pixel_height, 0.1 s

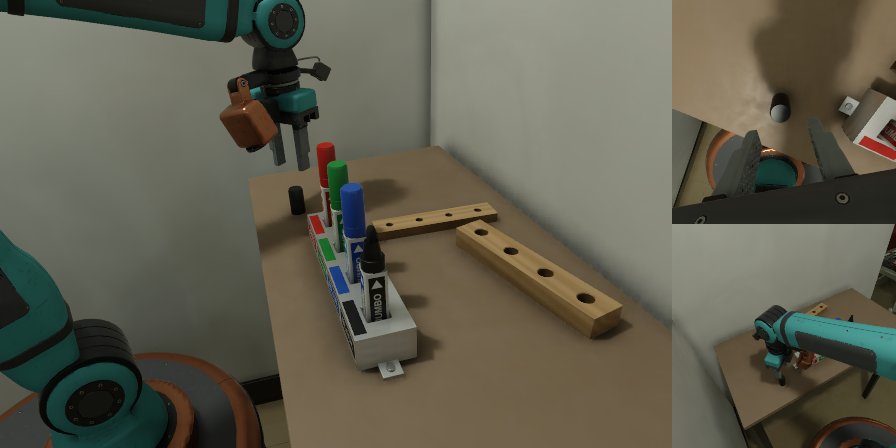R -105 300 763, 0 100 -1, 79 -1 -61, 46. Camera 402, -4 49 87, 100 9 0

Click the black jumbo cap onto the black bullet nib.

R292172076501500500500
